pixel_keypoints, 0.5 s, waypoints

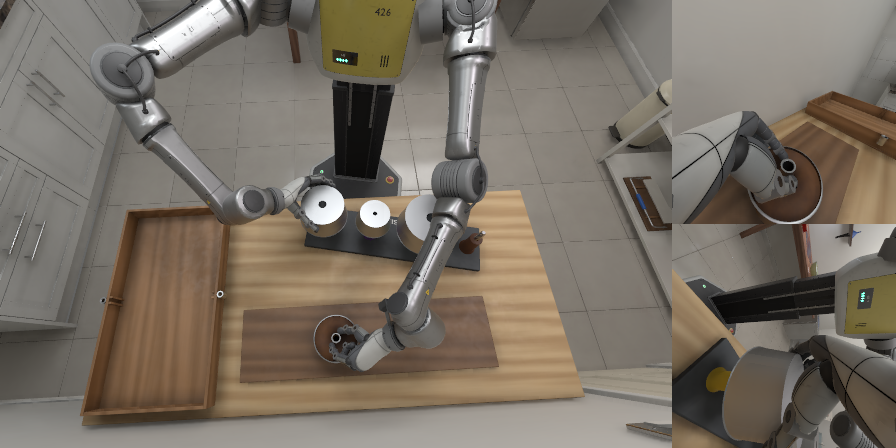R -45 -44 857, 68 45 59, 25 -89 39, 104, tips 8 -13 131, 25 123 130, 7 120 133, -11 117 131. L 4 293 792, -59 -2 81, 49 -81 33, 13, tips 15 -30 134, 16 -71 136, 7 -47 80, -11 -43 71. Base. Camera 937, -1 -38 -92

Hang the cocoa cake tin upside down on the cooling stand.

R447435479475500480487441482t499489495i500508493m500508493r500510493 L532695500503665497498675503t501487497i502516496m500500498r500500498 B500500500
